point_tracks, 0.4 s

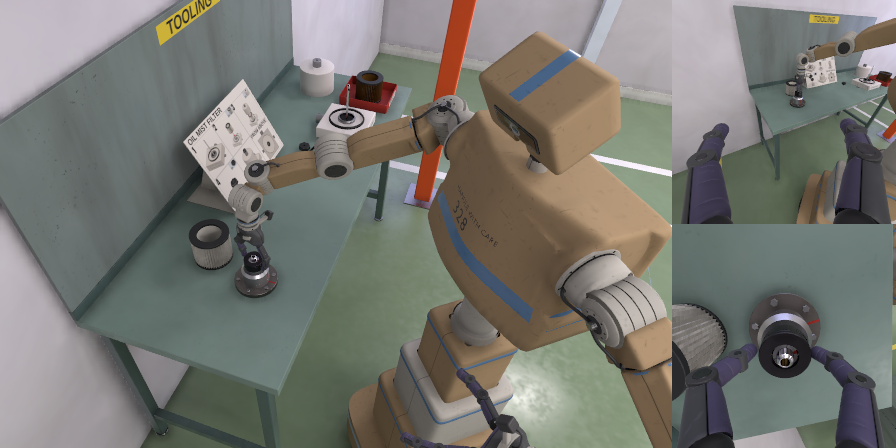R -238 103 1411, -3 70 71, 77 48 -43, 62, tips 0 -40 146, 0 39 146. L 166 299 799, -68 -31 67, 70 -53 47, 126, tips 0 75 146, 0 -74 147. Base. Camera 2032, 3 -70 -71
0: (248.9, 229.9, 1.325)
1: (243.0, 251.5, 1.429)
2: (262.6, 265.8, 1.393)
3: (0.000, -0.040, 0.146)
4: (0.000, 0.039, 0.146)
10: (503.3, 451.0, 0.719)
11: (462.7, 375.3, 0.833)
12: (408.4, 438.5, 0.764)
13: (0.000, 0.075, 0.146)
14: (0.000, -0.074, 0.147)
base: (0.000, 0.000, 0.000)

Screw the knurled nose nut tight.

0: (248.8, 230.1, 1.325)
1: (244.0, 252.5, 1.426)
2: (261.4, 265.2, 1.395)
3: (0.000, -0.035, 0.146)
4: (0.000, 0.034, 0.146)
10: (503.4, 450.8, 0.719)
11: (462.7, 375.2, 0.833)
12: (408.5, 438.3, 0.764)
